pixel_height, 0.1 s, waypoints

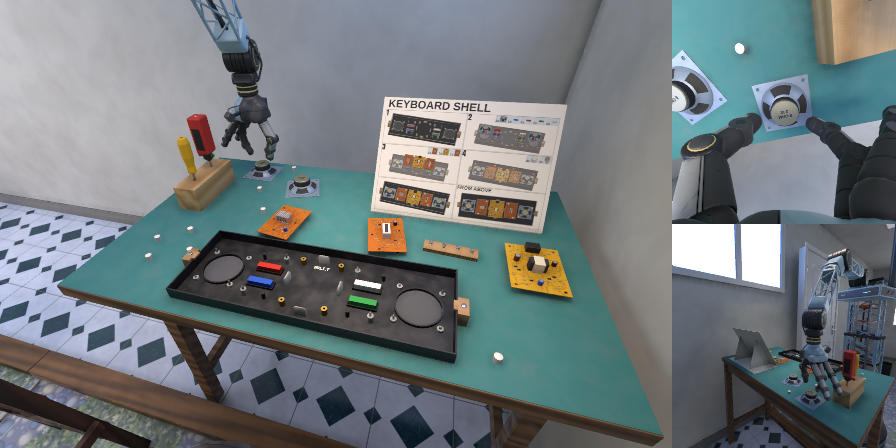R -266 442 999, 0 100 -1, -84 0 54, 60, tips 0 -43 176, 30 124 157, 0 41 178, -30 124 157. Base. Camera 523, -2 60 80, 100 4 0

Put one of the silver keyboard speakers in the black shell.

R259153069501500500501t500500500i500499501m500501500r500499501 B501500500
